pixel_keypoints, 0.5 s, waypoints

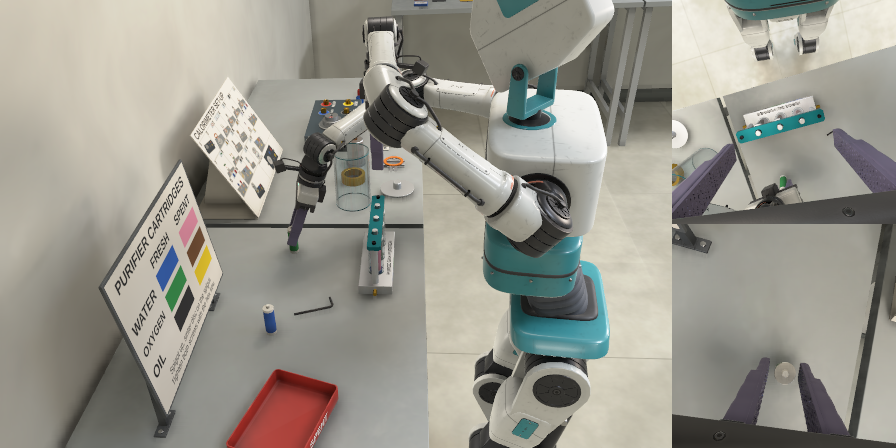R -111 30 1683, -28 81 52, -3 -55 84, 38. L 104 -165 1441, 6 83 55, -23 55 -80, 128. Base. Camera 995, -6 -83 -55

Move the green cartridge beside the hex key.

R468458500456522505456509495 L545311500540411500551365500 B500500500
